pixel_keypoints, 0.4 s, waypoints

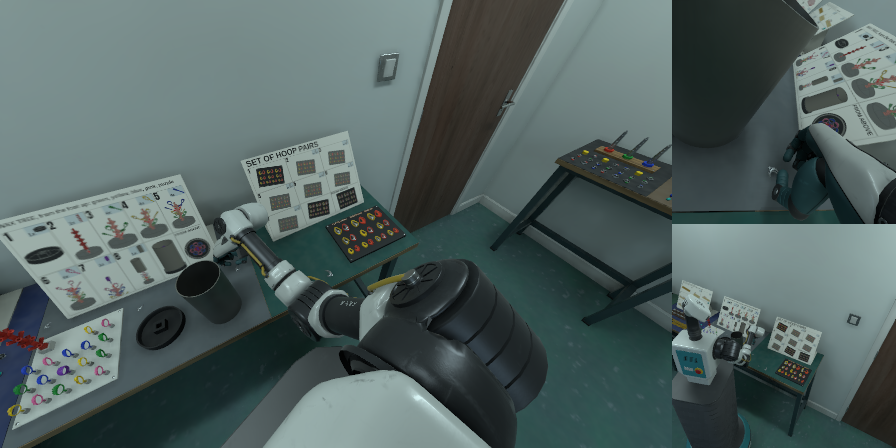R -337 134 746, 0 68 74, -99 11 -10, 4, tips 17 33 106, 18 61 108, 6 43 74, -10 40 66, -21 39 59. Base. Head -48 47. Camera 664, 1 -68 -74

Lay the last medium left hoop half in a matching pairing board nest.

R388532537406562533396564532t500500500i500500500m500500500r500500500l500500500 B500500500
